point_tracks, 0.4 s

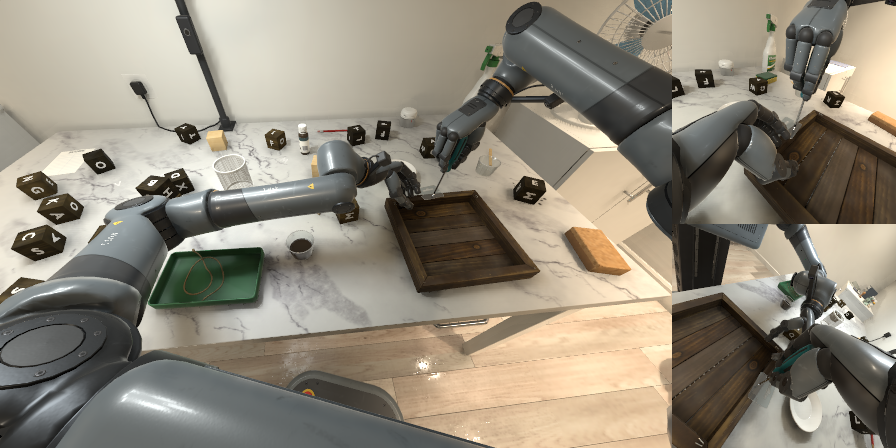R 265 -143 526, 1 66 76, -95 23 -19, 1, tips 25 36 122, 25 62 126, 6 45 119, -14 43 56. L 184 -66 551, 66 67 33, -43 71 -56, 34, tips 17 -22 124, 26 -72 125, 6 -72 124, -15 -72 121. Base. Head 13 50. Camera 441, 0 -65 -76
0: (470.4, 109.0, 0.436)
1: (451.4, 161.3, 0.528)
2: (443.8, 162.9, 0.524)
3: (0.025, 0.036, 0.122)
4: (0.025, 0.062, 0.126)
5: (0.006, 0.045, 0.119)
6: (-0.014, 0.043, 0.056)
10: (380.6, 158.8, 0.510)
11: (407.0, 203.3, 0.535)
12: (412.2, 189.2, 0.566)
13: (0.017, -0.022, 0.124)
14: (0.026, -0.072, 0.125)
15: (0.006, -0.072, 0.124)
16: (-0.015, -0.072, 0.121)
base: (0.000, 0.000, 0.000)
head: (0.219, 0.866)

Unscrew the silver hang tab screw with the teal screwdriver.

0: (472.1, 110.8, 0.438)
1: (453.2, 164.7, 0.525)
2: (444.2, 162.4, 0.531)
3: (0.022, 0.051, 0.117)
4: (0.023, 0.045, 0.119)
5: (0.006, 0.046, 0.119)
6: (-0.013, 0.043, 0.056)
10: (380.1, 162.5, 0.520)
11: (406.0, 206.4, 0.543)
12: (411.0, 192.7, 0.575)
13: (0.017, -0.021, 0.124)
16: (-0.015, -0.076, 0.122)
